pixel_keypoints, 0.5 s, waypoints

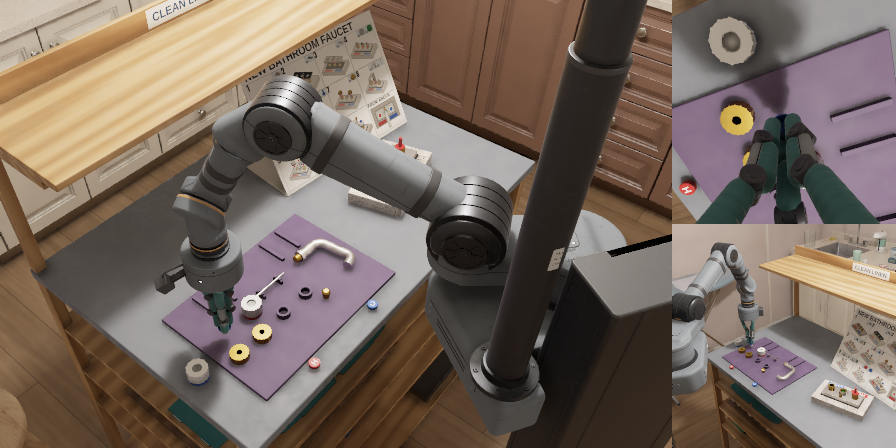R -207 180 1271, 0 72 70, -96 -20 20, 7. Base. Camera 1072, 0 -72 -70

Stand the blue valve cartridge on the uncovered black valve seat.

R421490521431560520421556519
